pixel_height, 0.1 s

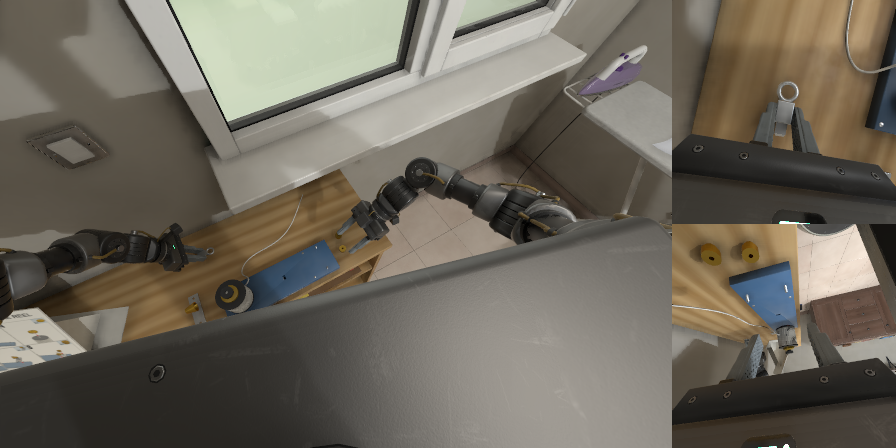R 34 703 293, -66 66 -37, 49 0 -87, 60. L -458 809 284, 40 89 23, 52 -1 -86, 21. Base. Camera 850, 0 90 44, 100 0 0

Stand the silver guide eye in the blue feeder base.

R346239147 L220250049500501500479 B500500500
